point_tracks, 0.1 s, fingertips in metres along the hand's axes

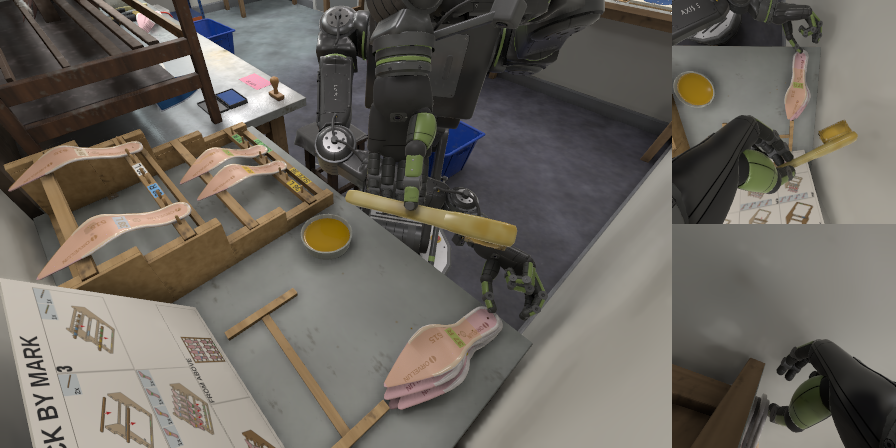R 315 155 603, -24 88 -42, 96 14 -26, 39, tips 15 20 125, 24 74 125, 7 74 125, -10 40 66, -22 39 60. L 83 -24 363, -12 93 -35, -19 -37 -91, 4, tips 14 -39 125, 21 -56 124, 3 -59 125, -13 -59 121, -28 -65 110. Base. Camera 1387, -1 -67 -75
0: (508.7, 248.1, 0.653)
1: (490.1, 304.5, 0.610)
2: (525.6, 311.0, 0.595)
3 thumb: (0.015, 0.020, 0.125)
4 index: (0.024, 0.074, 0.125)
5 middle: (0.007, 0.074, 0.125)
6 ring: (-0.010, 0.040, 0.066)
7 little: (-0.022, 0.039, 0.060)
10: (414.2, 112.5, 0.406)
11: (411.0, 196.0, 0.352)
12: (410.6, 205.3, 0.374)
13 thumb: (0.014, -0.039, 0.125)
14 index: (0.021, -0.056, 0.124)
15 middle: (0.003, -0.059, 0.125)
16 ring: (-0.013, -0.059, 0.121)
17 little: (-0.028, -0.065, 0.110)
base: (0.000, 0.000, 0.000)

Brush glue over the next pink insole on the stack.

0: (508.2, 248.7, 0.654)
1: (489.3, 305.1, 0.612)
2: (525.3, 311.7, 0.596)
3 thumb: (0.020, 0.019, 0.125)
7 little: (-0.021, 0.039, 0.060)
10: (411.5, 96.3, 0.391)
11: (416.1, 182.2, 0.338)
12: (415.9, 191.0, 0.356)
13 thumb: (0.016, -0.053, 0.119)
14 index: (0.020, -0.047, 0.121)
